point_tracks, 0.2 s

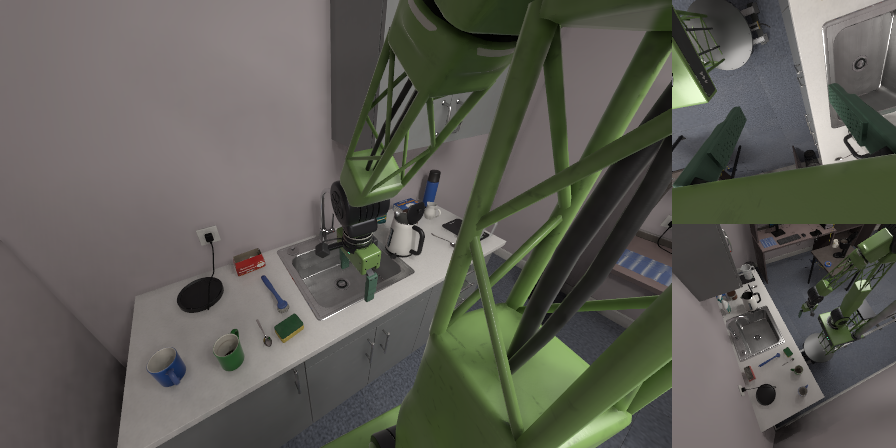R 51 139 606, 3 77 64, -48 -55 69, 104. Base. Camera 846, 0 -83 -55
0: (356.5, 244.3, 0.530)
1: (369.4, 296.7, 0.564)
2: (343.1, 261.8, 0.649)
base: (0.000, 0.000, 0.000)

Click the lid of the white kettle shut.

0: (356.4, 244.3, 0.530)
1: (369.4, 296.7, 0.564)
2: (343.1, 261.8, 0.649)
base: (0.000, 0.000, -0.108)
